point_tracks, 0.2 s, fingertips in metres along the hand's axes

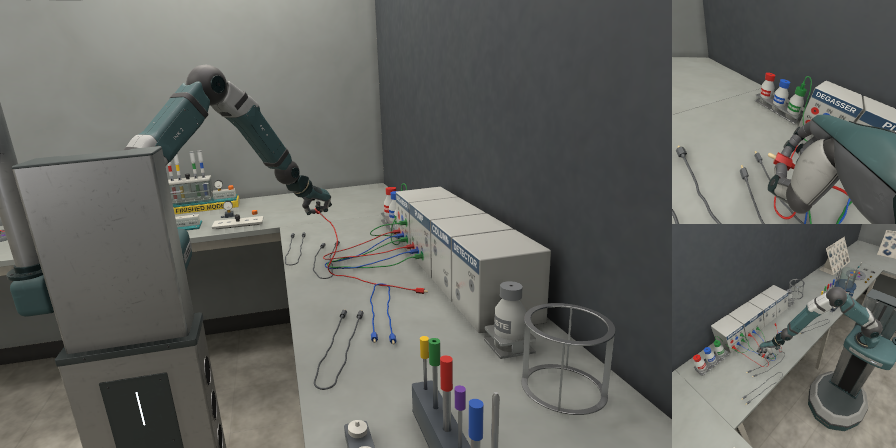R -63 -32 1586, -7 75 65, 93 -18 31, 2, tips 19 35 105, 20 58 108, 6 45 62. Base. Camera 588, -8 -95 -30
0: (318.2, 185.3, 1.508)
1: (313.5, 214.1, 1.583)
2: (319.4, 213.1, 1.590)
3 thumb: (0.019, 0.035, 0.105)
4 index: (0.020, 0.058, 0.108)
5 middle: (0.006, 0.045, 0.062)
base: (0.000, 0.000, 0.000)

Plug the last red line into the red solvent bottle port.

0: (318.2, 185.5, 1.510)
1: (313.7, 214.3, 1.585)
2: (319.2, 213.2, 1.591)
3 thumb: (0.020, 0.044, 0.100)
4 index: (0.021, 0.048, 0.102)
base: (0.035, 0.000, -0.002)
